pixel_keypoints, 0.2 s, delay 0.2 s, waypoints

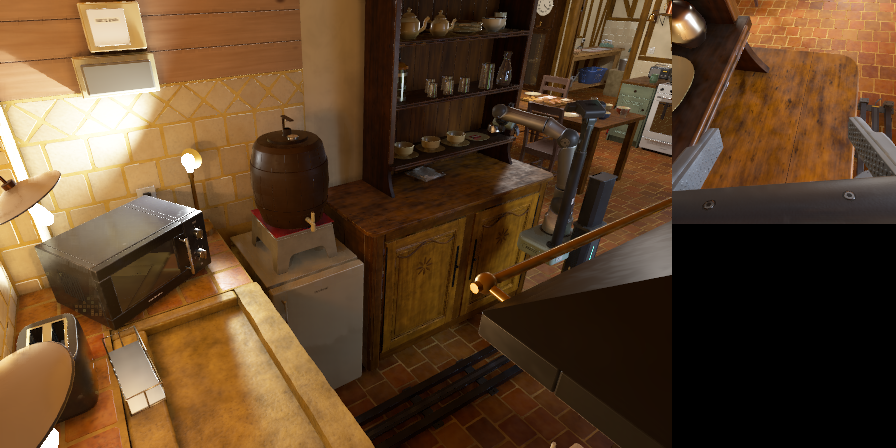R 978 -532 2476, 50 28 82, 73 37 -58, 110. Base. Camera 1062, -1 -88 -48

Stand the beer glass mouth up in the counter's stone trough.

R665341497
